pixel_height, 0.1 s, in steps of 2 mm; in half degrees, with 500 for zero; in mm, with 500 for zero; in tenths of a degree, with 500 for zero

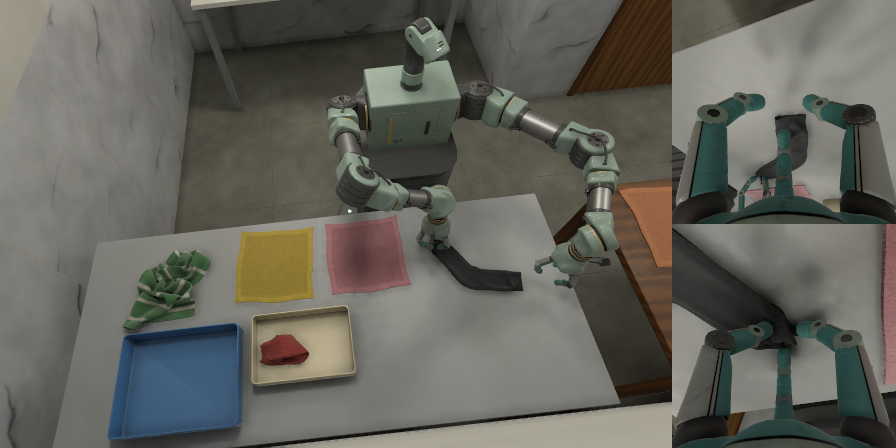R 266 1213 577, 8 99 -9, -65 12 75, 33, tips 0 -24 147, 22 12 146, -21 12 146. L 594 1147 437, -5 100 1, 34 3 -94, 50, tips 0 33 146, 29 -16 146, -29 -16 147. Base. Camera 2029, -5 88 48, 100 5 0

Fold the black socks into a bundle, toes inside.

R433242407500500500493t500505500i497498501m503498501 L551271441500500500501t500500500i500500500m500500500 B500500500
